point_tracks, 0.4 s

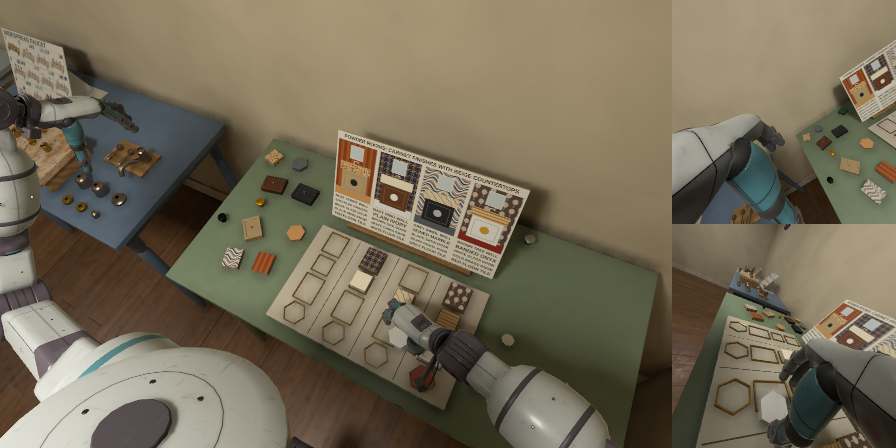R 167 278 1063, -5 43 90, -51 -79 35, 66, tips 21 15 153, 34 100 155, 9 101 155. L -533 -183 976, 12 52 84, -49 77 -41, 119, tips 21 14 152, 34 -129 154, 9 -130 154. Base. Camera 1143, -13 -52 -84
0: (410.5, 321.8, 0.955)
1: (410.2, 346.8, 1.049)
2: (391.2, 317.4, 1.078)
3: (0.021, 0.015, 0.153)
4: (0.034, 0.100, 0.155)
5: (0.009, 0.101, 0.155)
10: (73.8, 106.0, 0.874)
11: (85.6, 166.1, 0.947)
12: (127.7, 124.7, 1.004)
13: (0.021, 0.014, 0.152)
14: (0.034, -0.129, 0.154)
15: (0.009, -0.130, 0.154)
base: (0.000, 0.000, 0.000)

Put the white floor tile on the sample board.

0: (411.8, 321.4, 0.960)
1: (411.2, 346.8, 1.052)
2: (392.1, 317.6, 1.082)
3: (0.022, 0.015, 0.154)
4: (0.034, 0.101, 0.155)
10: (73.8, 105.9, 0.874)
11: (85.6, 166.1, 0.947)
12: (127.7, 124.7, 1.004)
14: (0.033, -0.130, 0.154)
